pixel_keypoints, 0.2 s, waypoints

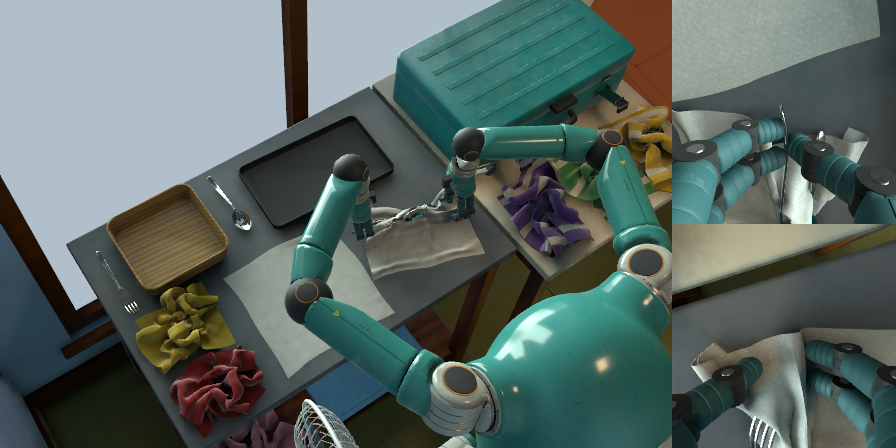R 283 -43 1991, -1 55 84, 36 78 -51, 30, tips 0 -24 145, 12 23 147, -12 23 147. L 61 10 1916, 13 51 85, -23 -82 52, 0, tips 0 9 144, 12 -6 145, -12 -5 145. Base. Camera 2466, 2 -52 -85

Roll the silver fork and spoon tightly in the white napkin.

R624428501t500500500i500500501m500500500 L520464500524500500526511500t500483492i500515492m500518490 B500500500
